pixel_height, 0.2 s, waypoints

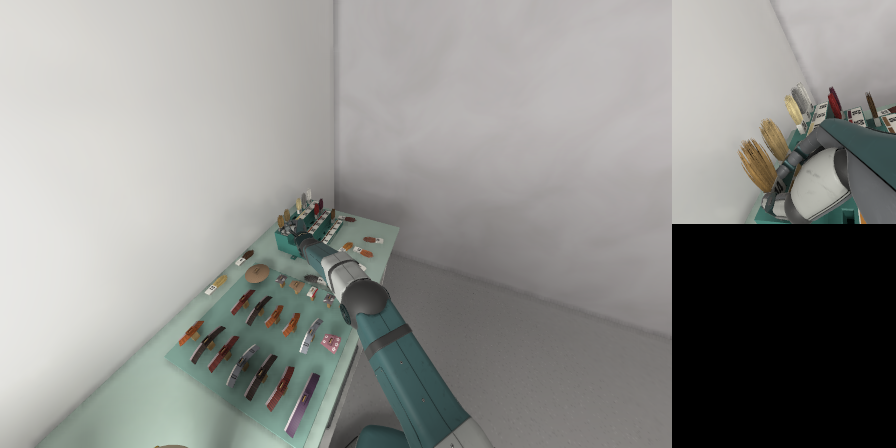R -220 608 725, -85 36 39, 42 0 91, 10, tips 15 28 124, 16 64 125, 7 44 66. Base. Head 26 39. Camera 731, 0 63 78, 100 0 0

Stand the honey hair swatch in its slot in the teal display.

R283226122499500500501t500499500i500501500m500500500 B500500500
